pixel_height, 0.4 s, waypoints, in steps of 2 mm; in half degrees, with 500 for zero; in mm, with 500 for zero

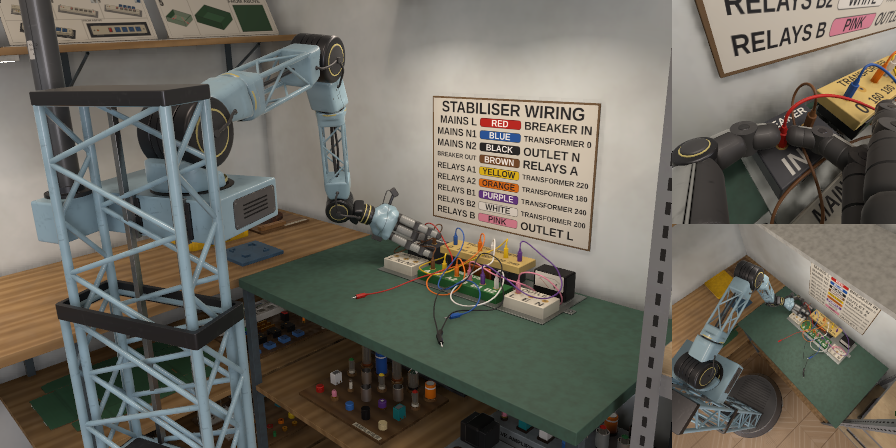R 242 586 1784, 92 39 5, 6 -3 -100, 4, tips 0 -16 157, 30 107 171, 0 12 159, -30 104 172. Camera 1505, -1 29 96, 100 5 0

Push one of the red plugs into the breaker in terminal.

R424234459500500500496t500514492i500500499m500478487r500495503
